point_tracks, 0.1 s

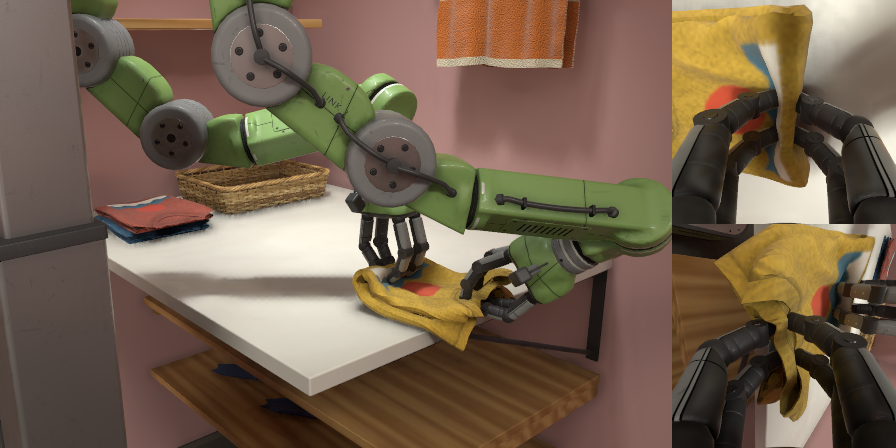R 202 103 963, -60 44 67, -46 -87 16, 0, tips 18 -8 147, 18 8 148, -18 14 148, -18 -5 147. L 89 73 1046, 7 98 21, -71 -9 70, 2, tips 18 8 146, 18 -9 146, -18 -9 145, -18 10 147. Base. Camera 1193, -1 -96 -27
0: (546.5, 261.9, 0.882)
1: (481.4, 302.0, 0.961)
2: (474.5, 289.4, 0.964)
3: (0.018, -0.008, 0.147)
4: (0.018, 0.008, 0.148)
5: (-0.018, 0.014, 0.148)
6: (-0.018, -0.005, 0.147)
10: (388.6, 193.9, 1.022)
11: (387.7, 269.8, 1.054)
12: (398.5, 271.8, 1.039)
13: (0.018, 0.008, 0.146)
14: (0.018, -0.009, 0.146)
15: (-0.018, -0.009, 0.145)
16: (-0.018, 0.010, 0.147)
base: (0.000, 0.000, 0.000)

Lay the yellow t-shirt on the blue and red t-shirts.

0: (543.9, 251.5, 0.881)
1: (481.6, 296.3, 0.959)
2: (474.0, 283.7, 0.963)
3: (0.018, 0.018, 0.131)
4: (0.018, -0.032, 0.121)
5: (-0.018, -0.025, 0.124)
6: (-0.018, 0.032, 0.121)
10: (388.4, 189.6, 1.021)
11: (387.8, 265.8, 1.053)
12: (397.9, 267.5, 1.039)
13: (0.018, -0.016, 0.132)
14: (0.018, 0.024, 0.126)
15: (-0.018, 0.024, 0.125)
16: (-0.018, -0.025, 0.125)
